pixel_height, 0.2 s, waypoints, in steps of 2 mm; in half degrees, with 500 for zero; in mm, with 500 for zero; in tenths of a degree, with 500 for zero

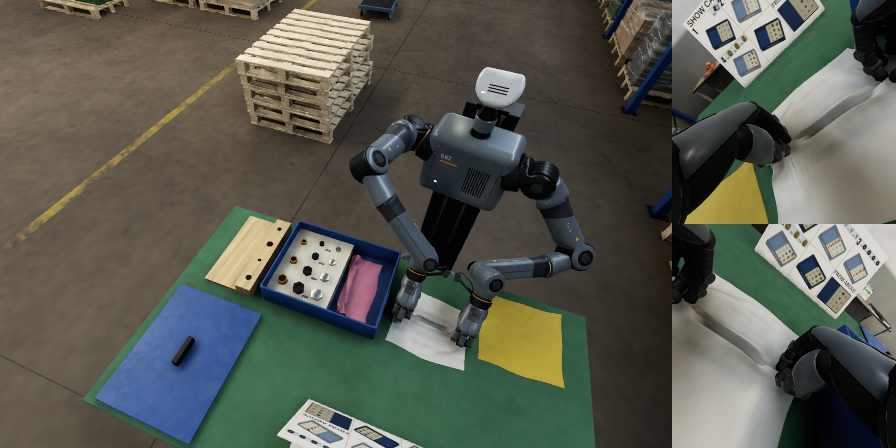R 277 1129 587, -1 100 0, -45 0 -89, 9, tips 18 44 121, 25 60 123, 6 78 124, -14 66 121. L 436 1129 507, 1 100 0, 45 0 89, 0, tips 17 -51 121, 25 -67 124, 6 -66 124, -14 -64 121. Base. Camera 1985, 2 76 65, 100 -3 0

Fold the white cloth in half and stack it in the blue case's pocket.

R406310427501500499498t500501500i500499500m500498500r500500500 L457333428501500499500t501497499i499503499m500500500r500499500
